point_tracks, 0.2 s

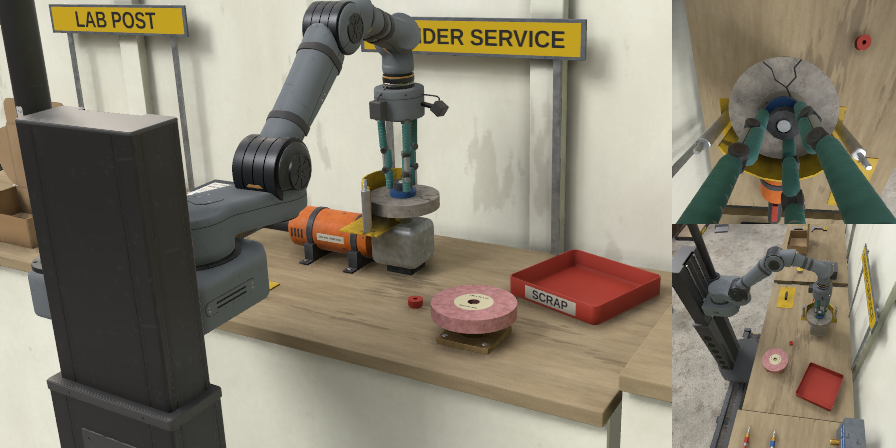R 137 -87 1909, 6 94 33, 23 31 -92, 37. Camera 753, -6 -94 -33
0: (399.3, 123.8, 1.869)
1: (397.5, 177.1, 1.936)
2: (405.8, 184.5, 1.883)

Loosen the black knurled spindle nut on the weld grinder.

0: (398.8, 123.9, 1.870)
1: (397.2, 177.7, 1.932)
2: (405.2, 183.9, 1.888)
